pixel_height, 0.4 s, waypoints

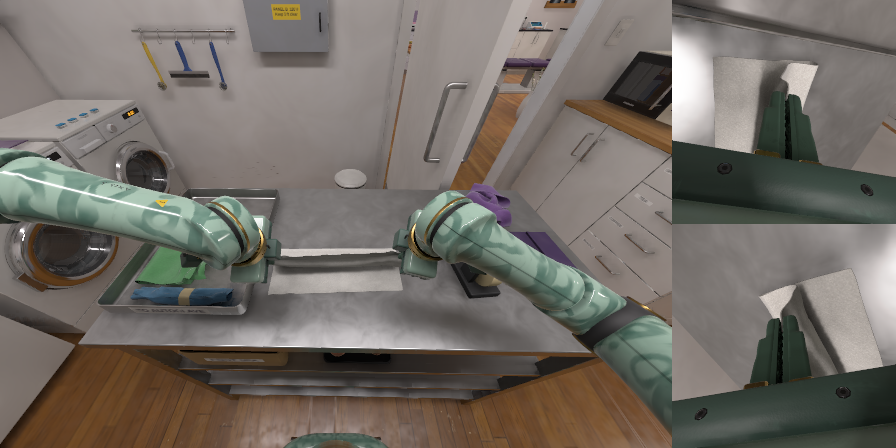R 149 390 298, -1 88 47, -24 46 -86, 2. L -144 391 286, 0 89 46, 0 -46 89, 2. Base. Head 0 45. Camera 477, 0 71 71, 100 0 0

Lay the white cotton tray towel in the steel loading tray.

R402273047510500500499 L269278046509500500498 B500500500 E500500
